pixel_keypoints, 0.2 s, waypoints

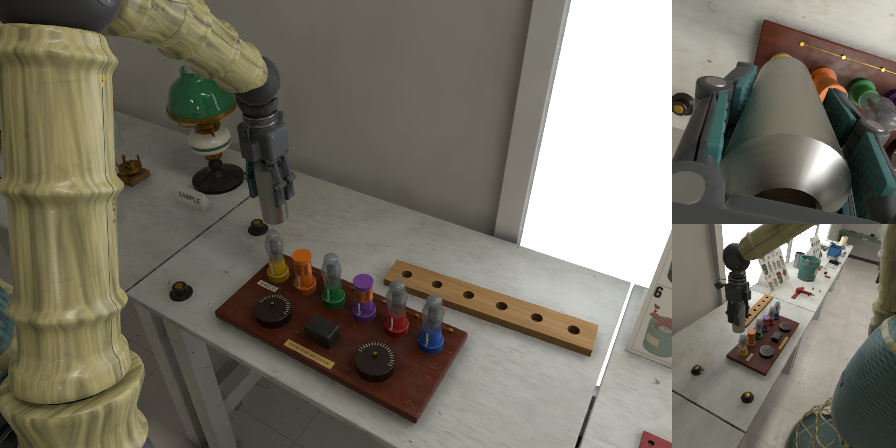R -129 -69 1081, 5 78 62, 83 31 -46, 52. Camera 852, -5 -78 -62

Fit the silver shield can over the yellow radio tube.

R423377494419451492442463497
